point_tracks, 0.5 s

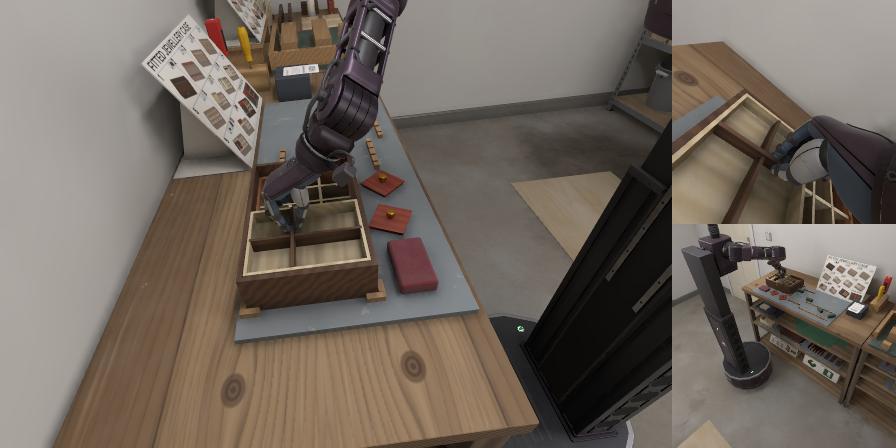R -71 -1 551, 7 74 66, -100 5 4, 2, tips 12 32 105, 21 45 106, 5 47 105, -8 35 51, -18 34 47. Base. Camera 1319, -7 -73 -68
0: (277.4, 157.1, 0.471)
1: (297.4, 222.2, 0.550)
2: (283.9, 222.9, 0.551)
3: (0.012, 0.032, 0.105)
4: (0.021, 0.045, 0.106)
5: (0.005, 0.047, 0.105)
6: (-0.008, 0.035, 0.051)
7: (-0.018, 0.034, 0.047)
base: (0.000, 0.000, 0.000)

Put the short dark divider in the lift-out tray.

0: (278.2, 158.1, 0.478)
1: (297.4, 224.1, 0.554)
2: (285.1, 224.7, 0.555)
3: (0.013, 0.032, 0.105)
4: (0.021, 0.045, 0.107)
5: (0.005, 0.047, 0.106)
